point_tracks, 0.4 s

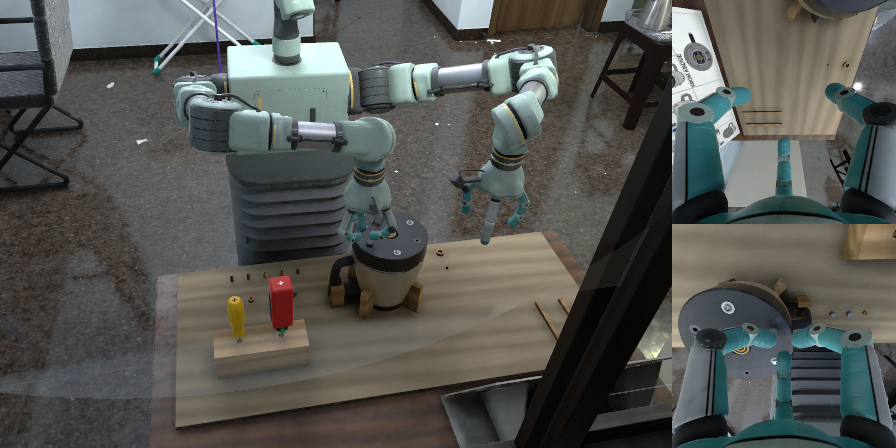R 59 26 1229, -3 76 64, -94 -24 25, 20, tips 0 -18 132, 15 9 132, -16 9 132. L 313 -2 1200, -3 76 65, -65 -51 57, 90, tips 0 59 147, 43 -25 146, -44 -25 146. Base. Camera 1046, 3 -76 -65
0: (366.7, 189.3, 1.152)
1: (372.1, 237.7, 1.224)
2: (354.0, 232.9, 1.234)
3: (0.000, -0.018, 0.132)
4: (0.015, 0.009, 0.132)
5: (-0.016, 0.009, 0.132)
10: (501.0, 174.1, 1.123)
11: (467.5, 208.6, 1.232)
12: (510.4, 236.1, 1.169)
13: (0.000, 0.059, 0.147)
14: (0.043, -0.025, 0.146)
15: (-0.044, -0.025, 0.146)
base: (0.000, 0.000, 0.000)

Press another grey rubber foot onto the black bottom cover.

0: (308.8, 182.6, 1.125)
1: (318.1, 232.4, 1.198)
2: (299.6, 227.5, 1.208)
3: (0.000, -0.019, 0.132)
4: (0.016, 0.009, 0.132)
10: (446.2, 166.4, 1.122)
11: (423.6, 205.7, 1.221)
12: (451.3, 224.3, 1.178)
13: (0.000, 0.044, 0.147)
14: (0.026, -0.015, 0.132)
15: (-0.026, -0.015, 0.132)
